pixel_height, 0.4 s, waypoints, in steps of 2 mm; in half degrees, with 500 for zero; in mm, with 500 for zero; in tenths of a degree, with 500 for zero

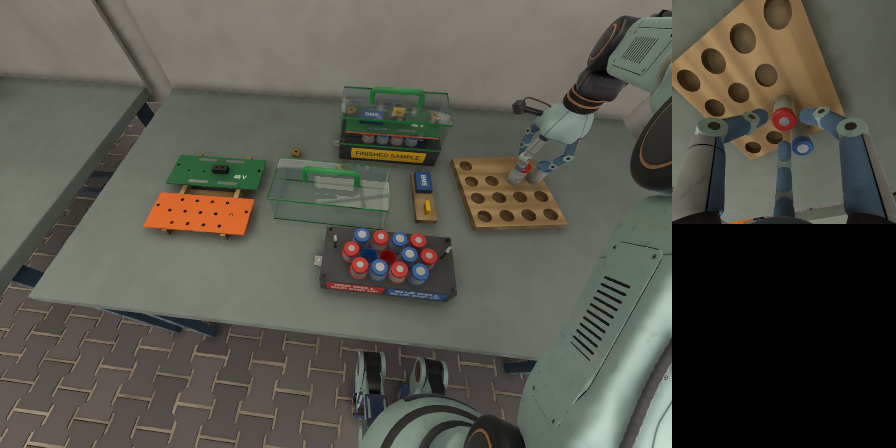R 463 474 455, 0 100 0, 85 0 53, 43, tips 0 -29 146, 26 15 147, -26 15 146. Base. Camera 1417, 0 86 51, 100 0 0

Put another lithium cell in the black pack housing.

R524165462500500500484t500508500i491495500m506497500 B500500500
